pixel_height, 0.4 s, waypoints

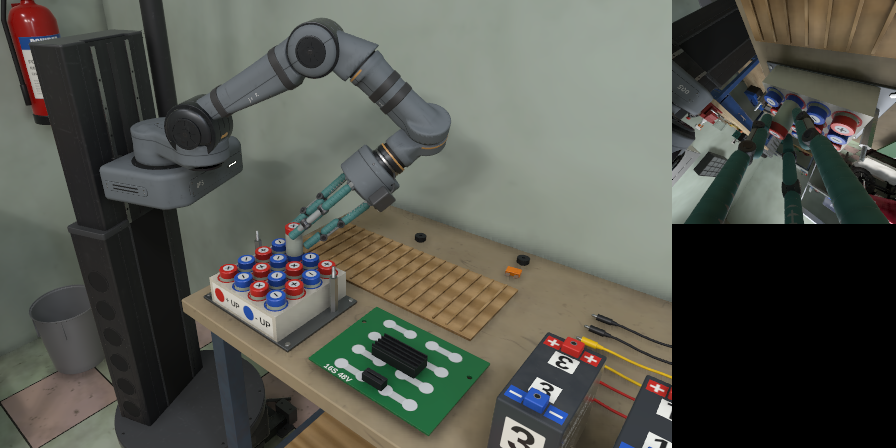R -67 457 840, -76 64 -10, 64 76 -2, 38. Base. Camera 563, 0 46 89, 100 0 0

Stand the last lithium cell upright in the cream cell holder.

R300239091503499484490 B500500500
